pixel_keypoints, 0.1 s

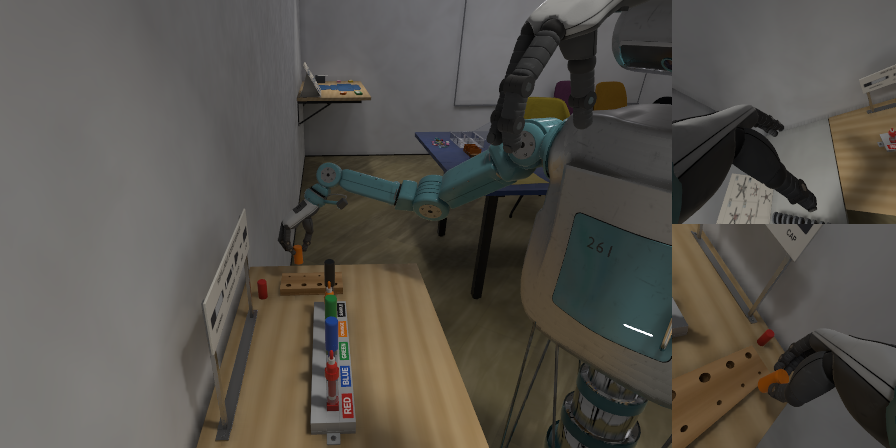R -106 68 1177, 1 90 43, -93 16 -33, 18, tips 15 30 124, 23 63 125, 7 64 125. L 189 -90 380, 1 90 43, 85 -23 47, 96, tips 15 12 123, 21 -106 124, 4 -106 125. Base. Camera 1465, -1 -90 -43

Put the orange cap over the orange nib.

R462466455469527455461528459t501510498i500495499m499495498 L739130500 B500500500
